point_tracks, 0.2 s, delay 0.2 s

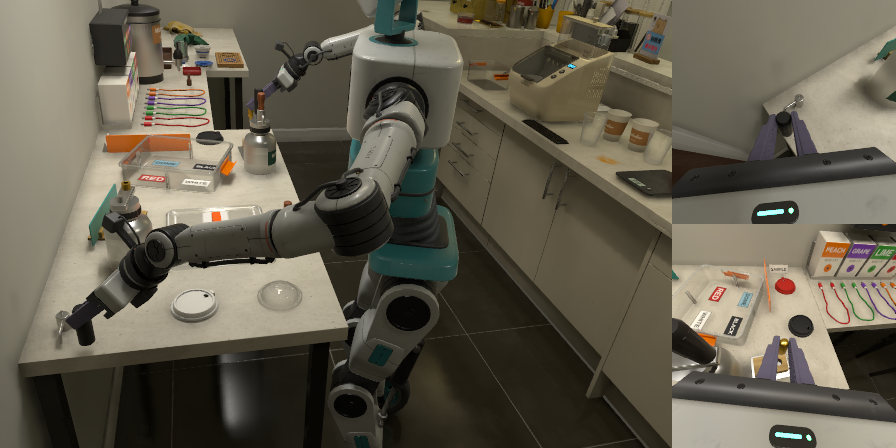R -272 -387 1746, -78 53 33, 2 -51 86, 17. L -439 156 934, -74 48 47, 23 -48 85, 26. Base. Camera 1521, 7 -86 -50
0: (278.6, 80.1, 1.706)
1: (250.1, 105.0, 1.730)
2: (251.9, 101.5, 1.762)
10: (119.9, 283.8, 0.878)
11: (89.6, 305.0, 0.954)
12: (72.7, 321.6, 0.915)
base: (0.000, 0.000, 0.000)

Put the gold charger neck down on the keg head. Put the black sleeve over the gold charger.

0: (276.5, 51.5, 1.648)
1: (247.5, 78.4, 1.664)
2: (247.9, 75.6, 1.692)
10: (110.1, 296.0, 0.849)
11: (78.6, 318.0, 0.922)
12: (62.6, 333.8, 0.887)
